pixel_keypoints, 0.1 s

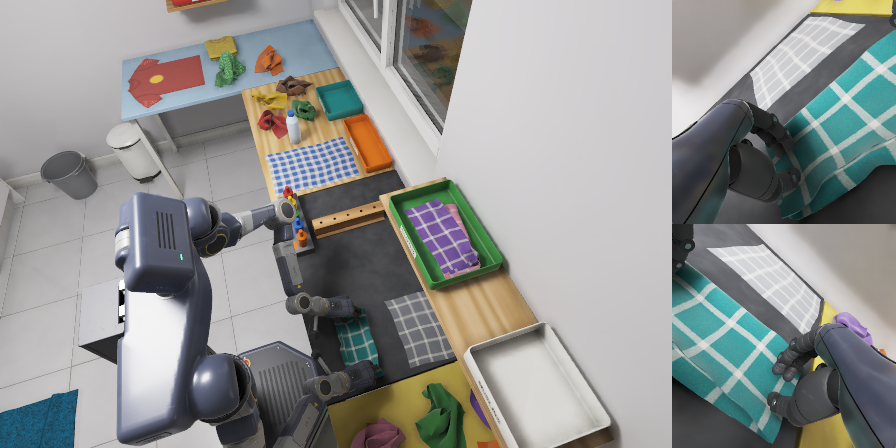R 95 492 1257, 26 46 85, 86 -50 0, 18, tips 15 30 124, 24 63 125, 6 64 126, -10 40 66, -21 39 60. L 49 341 1365, 28 51 81, -95 29 15, 19, tips 15 -30 124, 23 -64 125, 6 -64 125, -10 -40 66, -21 -39 59. Base. Camera 1338, -6 -56 -82

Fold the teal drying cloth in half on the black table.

R520714501522727501534715501t499493501i500500500m500499500r500500500l500500500 L503624501505643501519638500t500507502i500500500m500500500r500500500l500500500 B500500500
